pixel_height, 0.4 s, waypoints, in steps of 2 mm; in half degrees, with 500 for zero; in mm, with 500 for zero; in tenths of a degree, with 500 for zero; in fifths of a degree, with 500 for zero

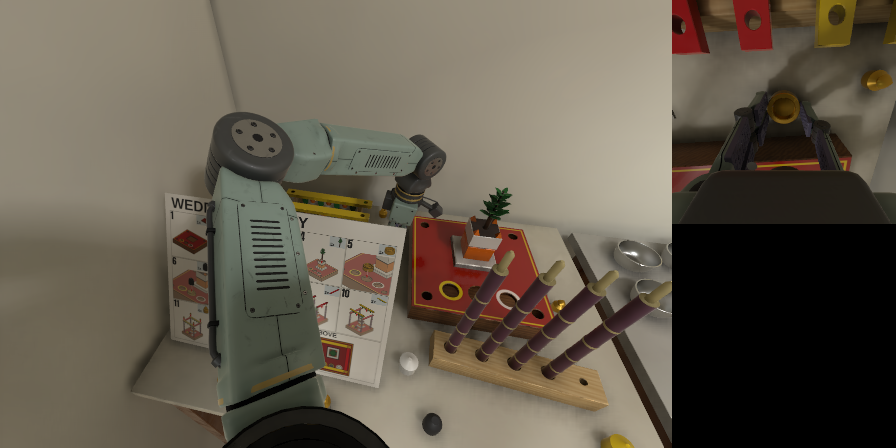R 143 557 520, -12 99 3, 28 1 96, 41. Base. Head -14 44. Camera 1345, 0 70 72, 100 0 0

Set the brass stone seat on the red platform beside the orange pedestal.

R392231408501500500490 B500500500
